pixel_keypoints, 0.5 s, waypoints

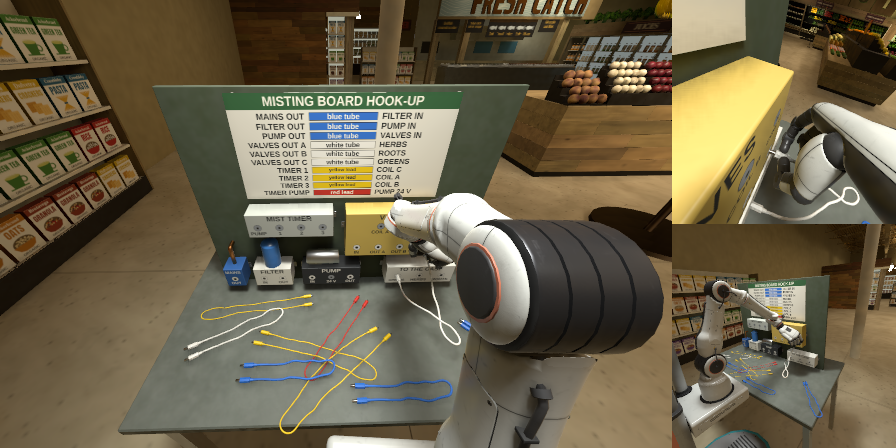R 301 106 839, -1 54 84, 100 -2 3, 0, tips 23 53 154, 30 80 158, 9 64 89, -15 61 79, -32 60 72. Base. Camera 1584, 0 -81 -59

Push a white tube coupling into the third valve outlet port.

R597516500583543500589542500t507522487i500477486m500500500r500500499l501500500 B500500500
